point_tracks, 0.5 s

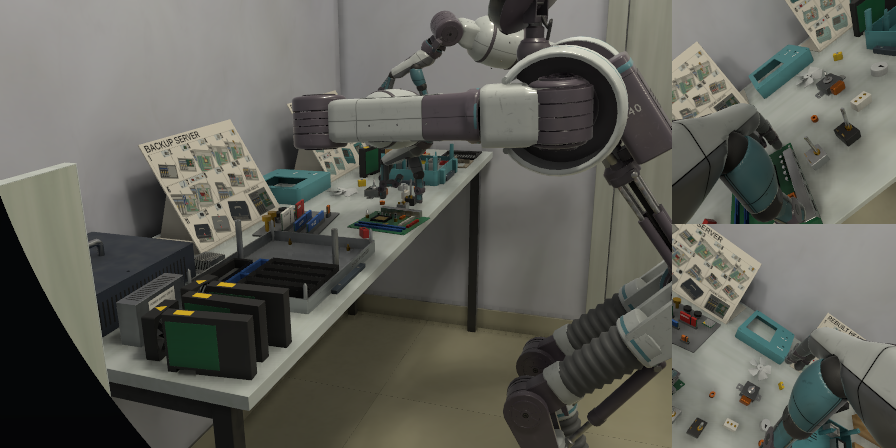R 208 -351 2060, 3 96 29, -92 -9 38, 119, tips 21 -14 152, 30 130 154, 6 130 154. L 179 -82 1917, 4 96 29, 86 12 -50, 59, tips 21 -4 153, 21 -112 155, 9 -55 93. Base. Camera 1325, -4 -96 -29
0: (404.5, 64.6, 2.025)
1: (427.2, 106.1, 2.033)
2: (382.5, 105.2, 2.086)
3: (0.021, -0.014, 0.152)
4: (0.030, 0.130, 0.154)
5: (0.006, 0.130, 0.154)
10: (399.0, 151.1, 1.882)
11: (412.4, 195.0, 1.897)
12: (386.6, 192.3, 1.937)
13: (0.021, -0.004, 0.153)
14: (0.021, -0.112, 0.155)
15: (0.009, -0.055, 0.093)
base: (0.000, 0.000, 0.000)

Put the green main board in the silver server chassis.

0: (404.5, 64.6, 2.025)
1: (427.2, 106.2, 2.033)
2: (382.5, 105.2, 2.086)
5: (0.006, 0.130, 0.155)
10: (398.9, 151.0, 1.882)
11: (416.8, 195.4, 1.890)
12: (382.3, 191.7, 1.943)
13: (0.021, 0.014, 0.151)
14: (0.021, -0.130, 0.153)
